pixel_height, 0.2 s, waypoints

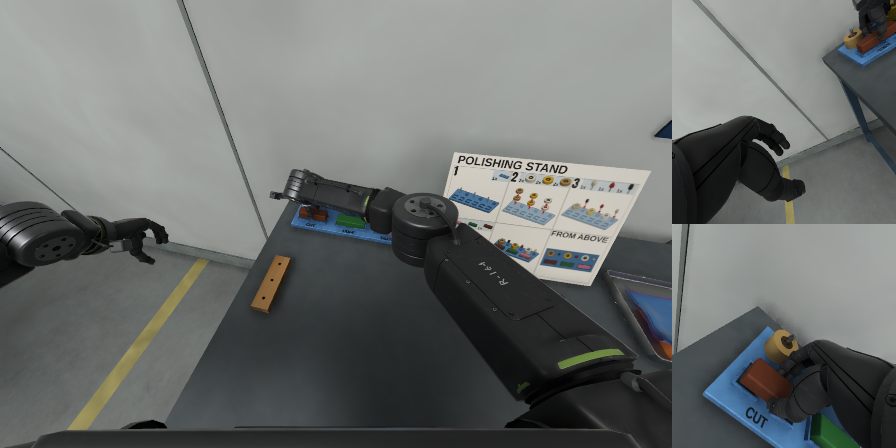R -73 511 511, 0 100 0, 24 0 97, 25, tips 12 20 104, 20 57 105, 5 57 106, -8 36 47, -18 35 43. L -404 414 293, 0 100 0, 7 0 -100, 42, tips 13 -12 105, 19 -66 105, 5 -66 106, -9 -34 55, -18 -33 50. Base. Head 0 48. Camera 557, 0 74 67, 100 0 0

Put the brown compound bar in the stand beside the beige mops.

R312212042500500500485t502520494i499489497m500490497r500500500l501499501 L155249143500500500501t500500500i500500500l500500500 B500500500
